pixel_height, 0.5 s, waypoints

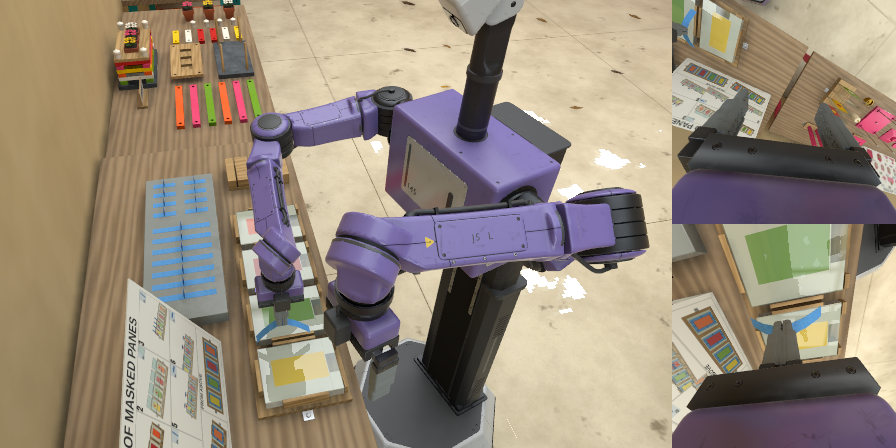R -97 962 736, 0 100 1, 97 0 23, 1. L 44 630 415, 0 100 0, 50 0 -87, 94. Base. Camera 1054, 2 68 73, 100 -2 0

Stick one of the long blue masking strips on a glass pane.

R300361078499500500499 L357358423500500500500 B500500500
